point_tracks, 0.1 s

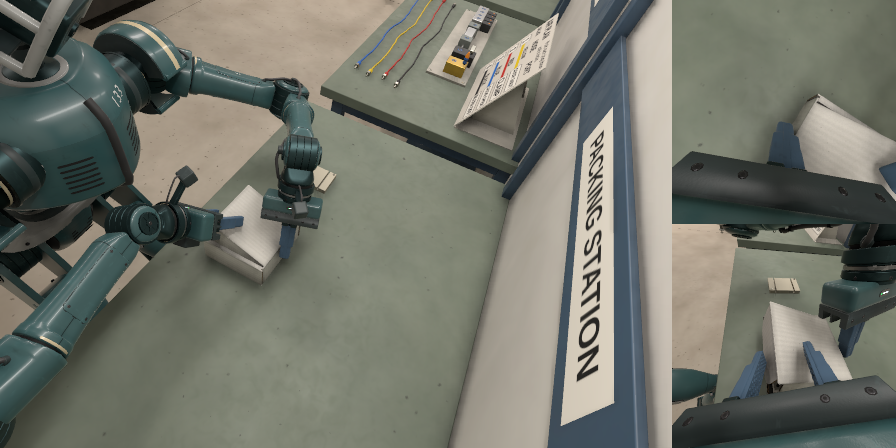R -219 -12 816, 42 -7 90, 89 22 -40, 52. L -103 55 841, -20 88 42, -98 -20 -5, 0. Base. Camera 747, 16 -62 -76
0: (177.3, 220.6, 0.707)
1: (210.1, 213.0, 0.830)
2: (238.6, 221.0, 0.801)
10: (293.2, 196.3, 0.790)
11: (279.3, 249.1, 0.841)
12: (289.0, 251.0, 0.842)
base: (0.000, 0.000, 0.000)

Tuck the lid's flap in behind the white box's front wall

0: (176.4, 224.3, 0.720)
1: (211.9, 217.8, 0.841)
2: (237.1, 223.6, 0.812)
10: (293.4, 196.4, 0.790)
11: (279.5, 249.2, 0.841)
12: (289.2, 251.1, 0.842)
